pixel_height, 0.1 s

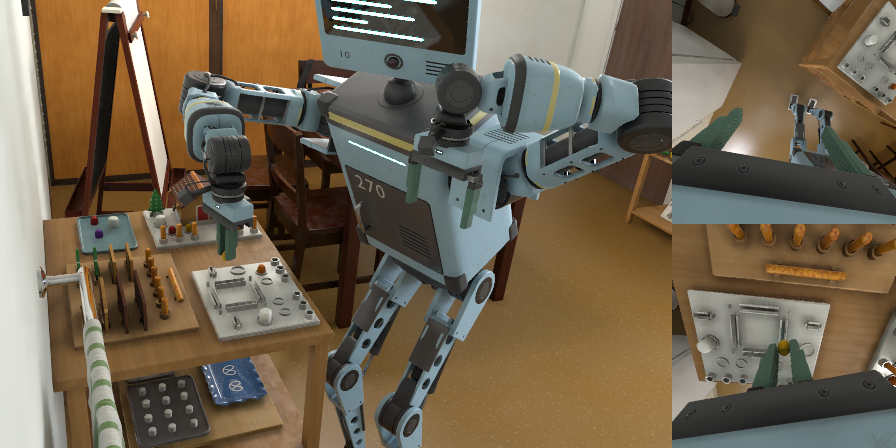R -168 645 1174, -1 100 1, -66 -1 75, 17. L 214 451 1028, 0 100 0, -68 0 73, 110. Base. Camera 740, 4 43 90, 100 -8 0

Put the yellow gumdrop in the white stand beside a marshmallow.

R253263084500500500499 L437207289500500500500 B500500500
